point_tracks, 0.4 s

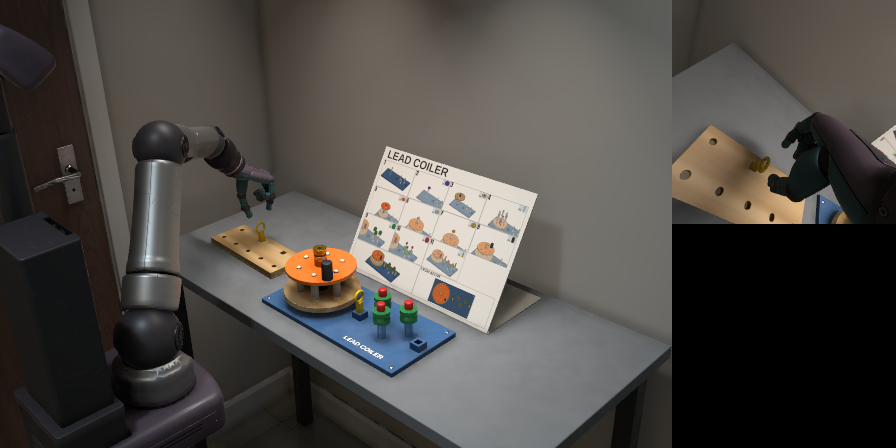R -191 -37 1981, 12 92 37, 77 -32 56, 26, tips 15 18 124, 15 76 125, 7 43 74, -10 40 66, -22 39 59. Base. Camera 1733, -5 -90 -44
0: (250.3, 161.9, 1.937)
1: (250.2, 210.9, 1.968)
2: (265.5, 205.1, 1.994)
3: (0.015, 0.018, 0.124)
4: (0.015, 0.076, 0.125)
5: (0.007, 0.043, 0.074)
6: (-0.010, 0.040, 0.066)
7: (-0.022, 0.039, 0.059)
base: (0.000, 0.000, 0.000)

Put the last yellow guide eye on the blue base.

0: (250.9, 164.9, 1.940)
1: (250.7, 213.8, 1.971)
2: (265.7, 207.9, 1.998)
7: (-0.021, 0.039, 0.059)
